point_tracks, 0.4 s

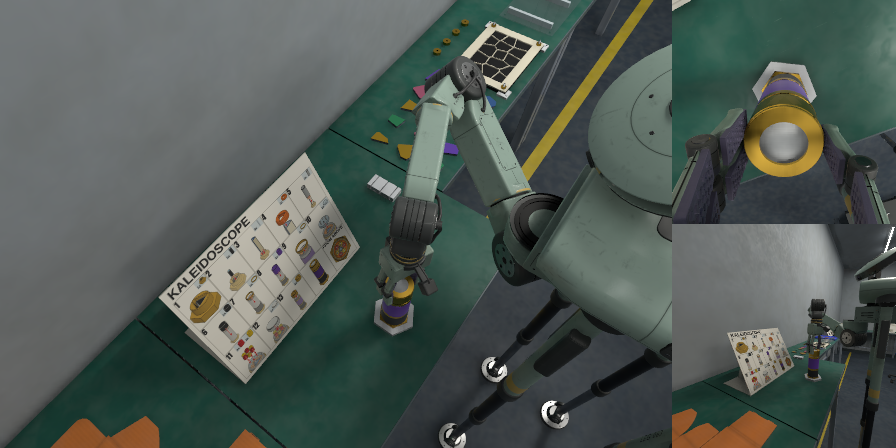R 130 124 1001, 2 53 85, 88 -41 24, 58. Base. Camera 1088, -3 -52 -85
0: (404.7, 256.2, 0.899)
1: (382.3, 292.7, 0.992)
2: (415.0, 275.7, 1.010)
base: (0.000, 0.000, 0.000)

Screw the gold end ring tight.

0: (405.0, 256.8, 0.899)
1: (382.9, 277.8, 1.010)
2: (416.2, 290.9, 0.993)
